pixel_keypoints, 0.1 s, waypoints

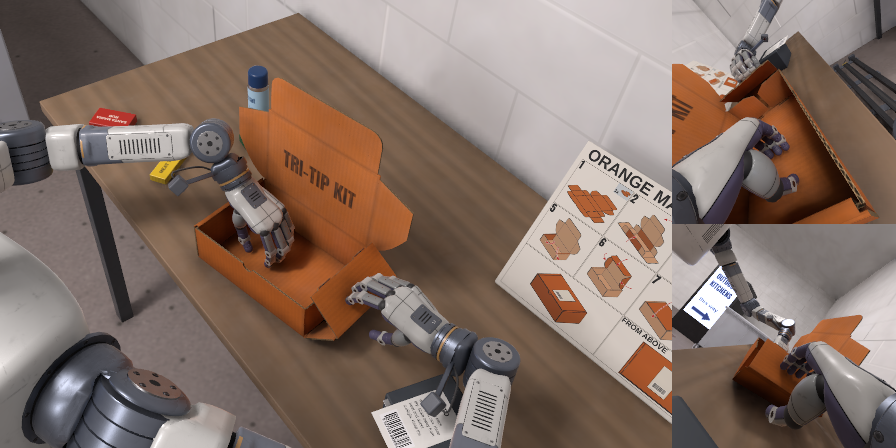R 48 150 1109, -60 10 79, -48 -84 -26, 57, tips 15 11 124, 21 83 125, 4 83 125, -12 83 121, -28 86 109. L -140 53 1249, 0 74 67, -78 -42 46, 38, tips 15 -21 124, 21 -73 126, 4 -73 125, -12 -74 121, -28 -75 109. Base. Camera 1798, 7 -68 -73

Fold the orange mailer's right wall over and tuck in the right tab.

R559605506523638505501585509t500500500i499500500m500500500r500500500l500500500 L418471506411534506436557504t500503501i500500500m500500500l501499500 B500500500
